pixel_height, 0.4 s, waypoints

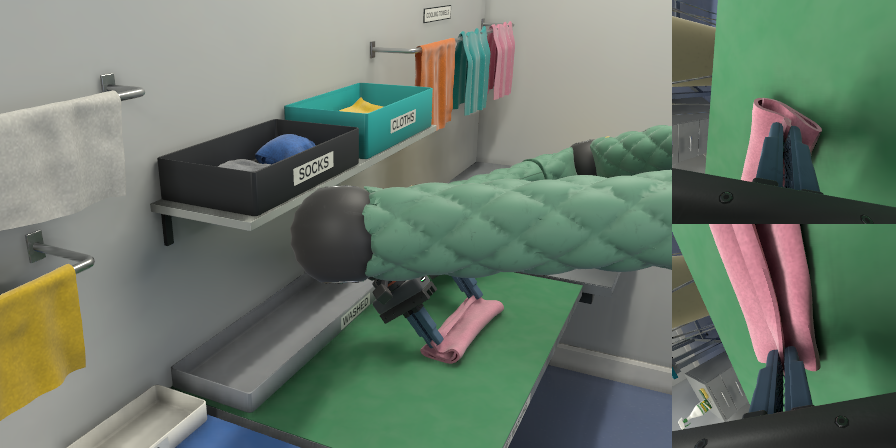R 286 649 1330, 53 77 -34, -65 64 42, 4. L 175 650 1143, 57 77 -30, -68 64 36, 4. Base. Camera 684, 0 34 94, 100 1 0

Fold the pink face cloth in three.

R474293035500500500501 L433338035500500500501 B500500500
